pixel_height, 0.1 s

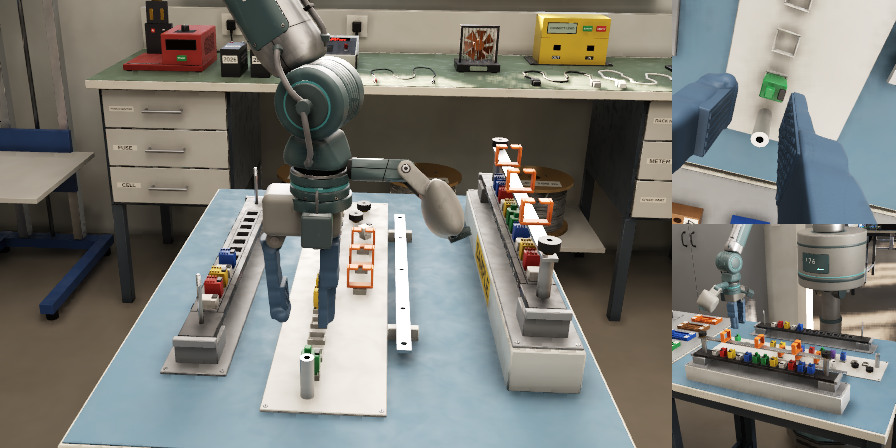R -17 421 768, -1 100 1, 100 1 -6, 33. Base. Camera 504, 0 38 93, 100 -1 0

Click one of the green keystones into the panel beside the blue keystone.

R320331060499500499500 B500500500
